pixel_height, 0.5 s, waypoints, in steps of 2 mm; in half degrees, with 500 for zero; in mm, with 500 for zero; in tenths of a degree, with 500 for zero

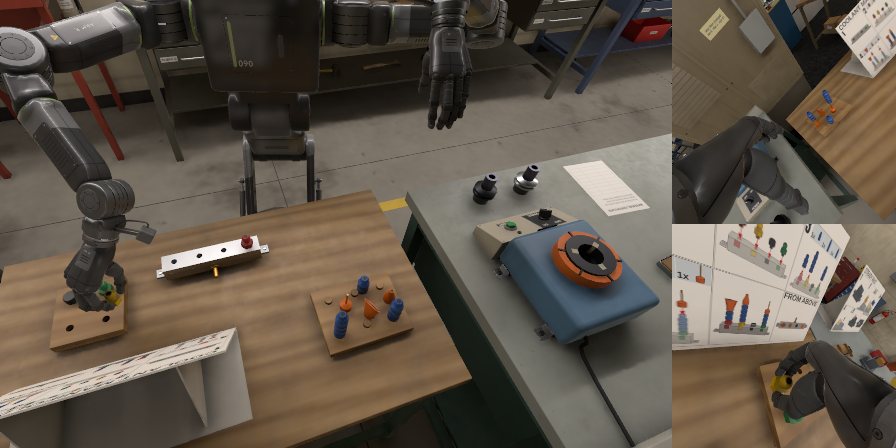R -426 719 357, 0 100 0, -43 0 -90, 21, tips 15 28 124, 24 63 126, 6 65 126, -10 42 57, -22 42 51. L 210 417 647, 0 100 0, -7 0 100, 96, tips 15 12 123, 21 -106 124, 4 -106 125, -13 -107 122, -28 -104 102. Base. Camera 1640, 4 78 62, 100 -6 0

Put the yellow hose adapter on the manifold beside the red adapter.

R143277463501456500485t502515496i498493498m500492497r499501499l501499500 L427104611
